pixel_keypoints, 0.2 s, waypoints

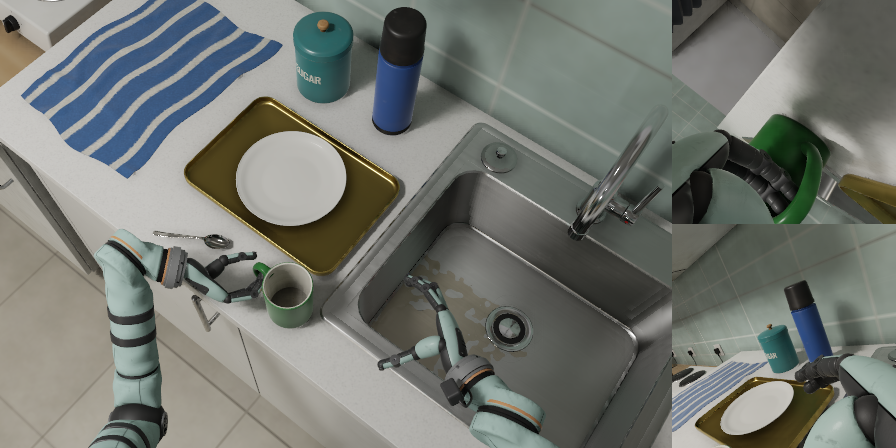R 78 131 945, -88 -10 47, 32 -85 42, 81, tips 13 -24 96, 17 103 96, 4 103 98. L -130 69 1118, 84 -41 37, -46 -89 6, 21, tips 12 -22 105, 18 -56 105, 4 -56 105. Camera 1088, 2 -47 -88

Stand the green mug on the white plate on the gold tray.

R641666500t500500500i500500500m500500500 L352612500413543500426581500t500500500i500499501m500500500
